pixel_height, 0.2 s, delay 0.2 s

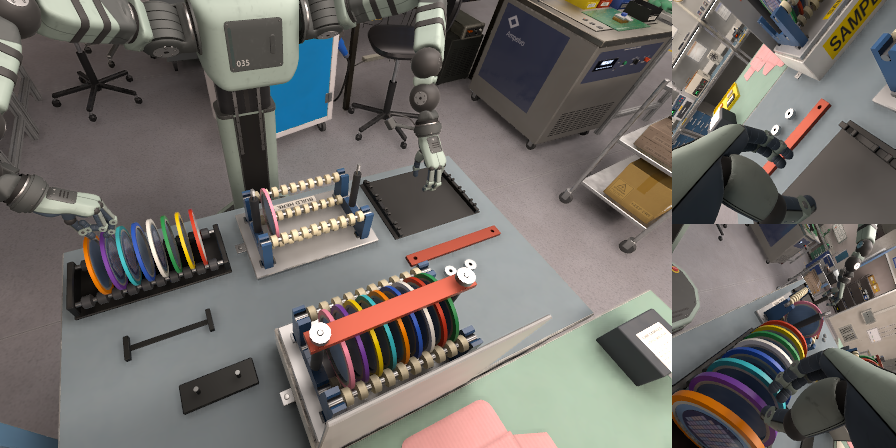R -407 574 414, 9 99 -14, 92 -2 39, 13, tips 13 27 104, 20 52 106, 5 52 106, -8 34 56. L 276 616 661, 0 100 0, -42 0 91, 41, tips 12 -13 104, 20 -66 105, 5 -66 105, -8 -34 55. Base. Camera 734, 7 77 63, 100 -9 0

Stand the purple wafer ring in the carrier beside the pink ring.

R100235149500500499501t500500500i500499500m500499500r500500500 L421179118500500500501t500500500i500500500m500501500r500500500 B500500500
